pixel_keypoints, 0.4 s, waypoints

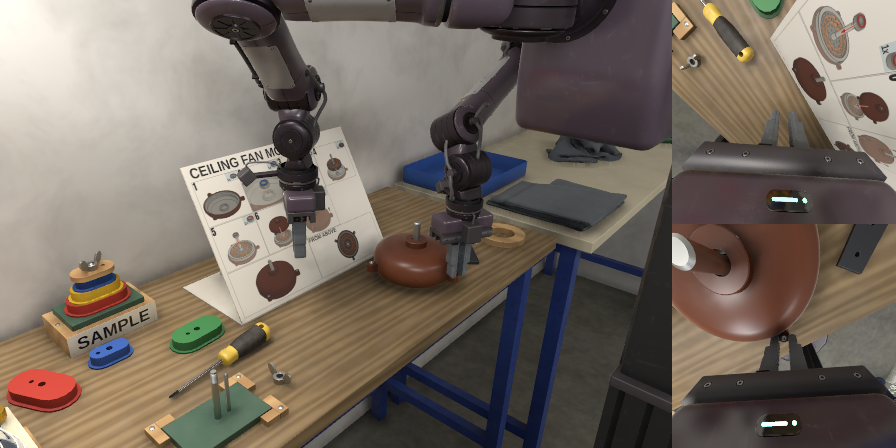R 239 90 1094, -1 91 41, 93 -14 34, 13. L -66 43 992, -1 91 41, -16 -41 90, 13. Base. Camera 577, 1 -91 -41

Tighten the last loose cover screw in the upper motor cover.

R626482502617570495623560508 L461441500 B500500500
